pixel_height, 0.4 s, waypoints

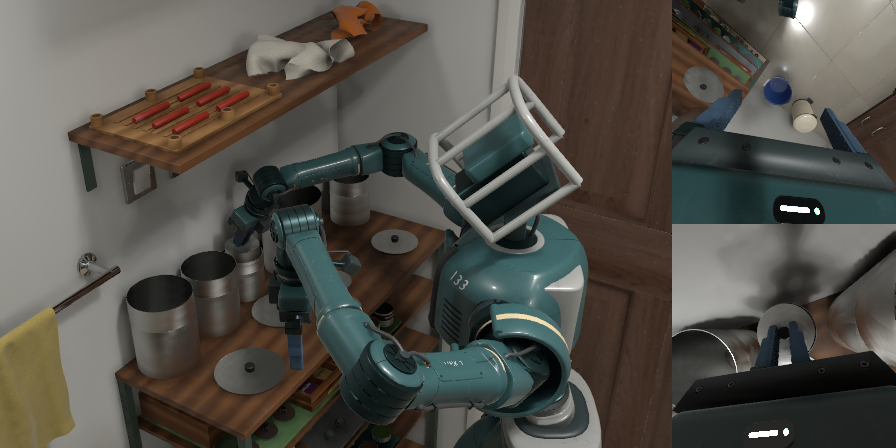R -242 1025 1705, -39 86 32, 64 0 76, 15. L -74 846 1091, 0 100 0, -7 0 -100, 110. Base. Camera 1176, -1 50 86, 100 2 0

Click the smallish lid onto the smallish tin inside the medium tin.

R242251113500500500485 L300337329 B500500500
